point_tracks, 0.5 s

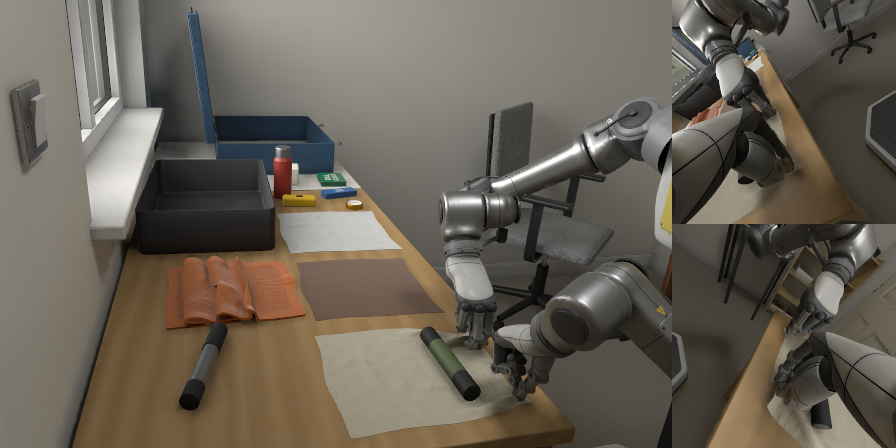R 245 207 983, -5 93 36, 9 36 -93, 0, tips 19 49 130, 25 61 134, 6 60 133, -11 45 61. L 284 260 853, -5 93 36, 29 36 -89, 0, tips 18 -47 132, 19 -56 133, 7 -48 68, -11 -46 60. Base. Camera 551, 5 -93 -36
0: (480.9, 278.4, 0.940)
1: (469.6, 335.4, 0.992)
2: (473.1, 341.6, 0.974)
3: (0.019, 0.049, 0.130)
4: (0.025, 0.061, 0.134)
5: (0.006, 0.060, 0.133)
6: (-0.011, 0.045, 0.061)
10: (530.9, 323.4, 0.810)
11: (521.3, 394.3, 0.844)
12: (513.7, 386.2, 0.862)
13: (0.018, -0.047, 0.132)
14: (0.019, -0.056, 0.133)
15: (0.007, -0.048, 0.068)
16: (-0.011, -0.046, 0.060)
base: (0.000, 0.000, 0.000)

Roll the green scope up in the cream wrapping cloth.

0: (481.2, 281.4, 0.938)
1: (469.9, 338.1, 0.991)
2: (473.4, 344.4, 0.972)
3: (0.021, 0.073, 0.117)
4: (0.022, 0.046, 0.128)
5: (0.006, 0.047, 0.127)
6: (-0.011, 0.046, 0.060)
10: (530.6, 324.3, 0.810)
11: (521.0, 395.1, 0.845)
12: (513.5, 387.0, 0.862)
13: (0.022, -0.081, 0.113)
14: (0.025, -0.025, 0.114)
